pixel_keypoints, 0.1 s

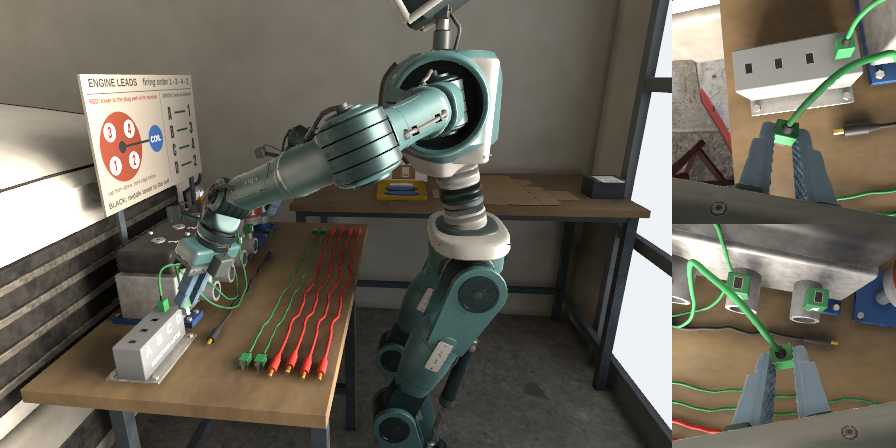R -175 -44 1198, -44 81 40, -20 -52 83, 17. L -269 133 800, -46 84 28, 44 -6 90, 17. Base. Camera 512, -2 -95 -31

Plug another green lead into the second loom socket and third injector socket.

R451421476428478479429474468 L374531492349605488342609506
